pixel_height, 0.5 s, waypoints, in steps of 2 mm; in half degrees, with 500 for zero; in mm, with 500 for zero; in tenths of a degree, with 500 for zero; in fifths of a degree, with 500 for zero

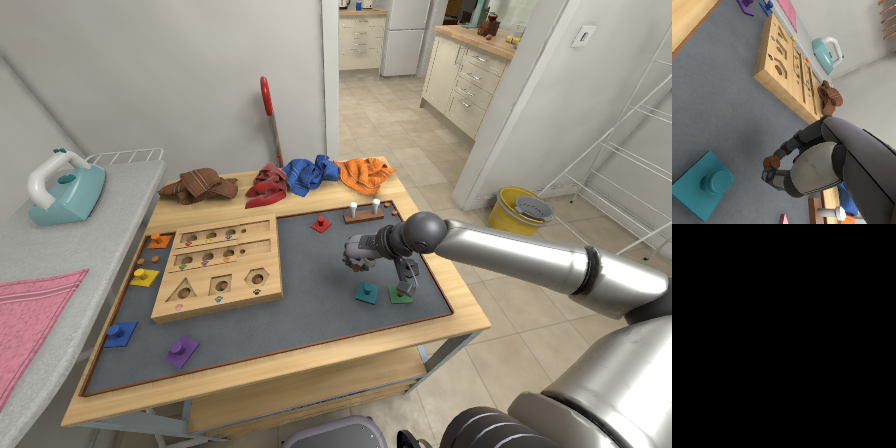R 46 473 313, -1 99 16, -95 -7 31, 5, tips 13 26 105, 13 52 105, 5 37 58, -8 35 51. Base. Head -12 47. Camera 1401, 0 73 68, 100 0 0

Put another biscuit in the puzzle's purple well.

R270255464523463497495t500504499i500496499m500500501r500500500 B500500500
